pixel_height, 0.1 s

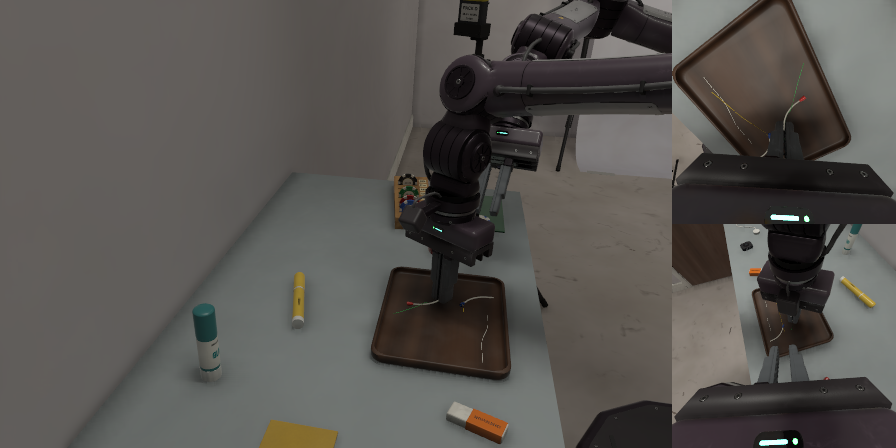R 223 342 753, -29 74 -60, -90 0 43, 14. L 151 434 663, 0 100 0, -67 0 75, 2. Camera 462, 0 44 90, 100 0 0

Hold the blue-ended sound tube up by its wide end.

R485204120 L440288028500477500503
